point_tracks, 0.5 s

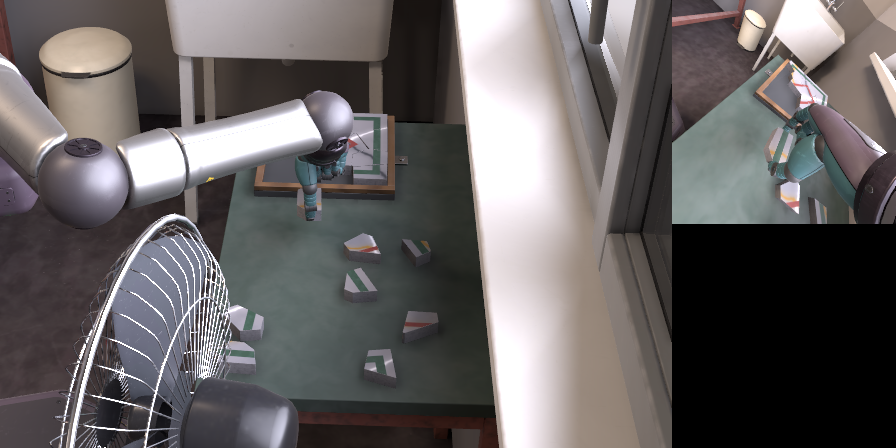R -39 -39 1677, -2 79 61, -5 -61 79, 34, tips 16 13 124, 16 80 125, 7 45 62, -10 42 56, -22 41 51. Base. Camera 1052, 1 -80 -60
0: (309.3, 129.2, 1.604)
1: (309.6, 207.7, 1.655)
2: (308.6, 186.5, 1.698)
3: (0.016, 0.013, 0.124)
4: (0.016, 0.080, 0.125)
5: (0.007, 0.045, 0.062)
6: (-0.010, 0.042, 0.056)
7: (-0.022, 0.041, 0.051)
base: (0.000, 0.000, 0.000)

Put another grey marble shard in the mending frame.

0: (312.6, 109.7, 1.647)
1: (306.1, 182.5, 1.707)
2: (321.6, 170.8, 1.732)
3: (0.017, 0.031, 0.121)
4: (0.017, 0.062, 0.122)
7: (-0.021, 0.041, 0.052)
